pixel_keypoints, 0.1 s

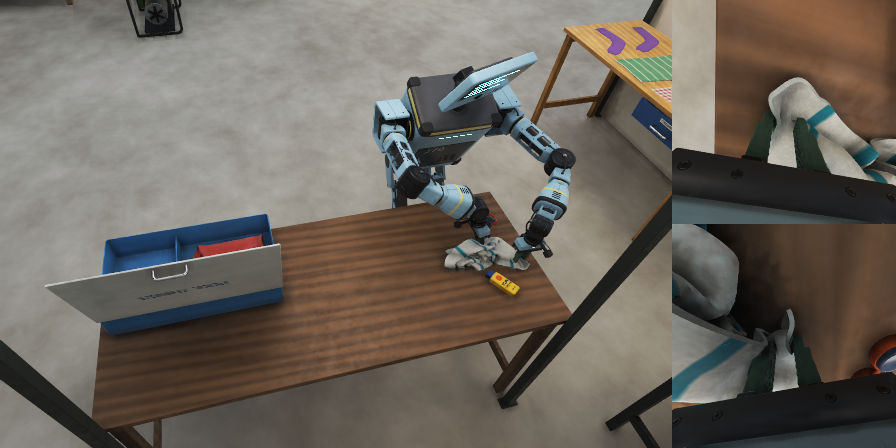R 611 72 1909, 26 64 72, -23 -68 69, 22. L 759 144 1857, -9 66 74, -97 13 -23, 25. Base. Camera 1488, 3 -66 -75

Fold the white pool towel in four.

R641499500643529503640521498 L692524500676551501684550500 B500500500
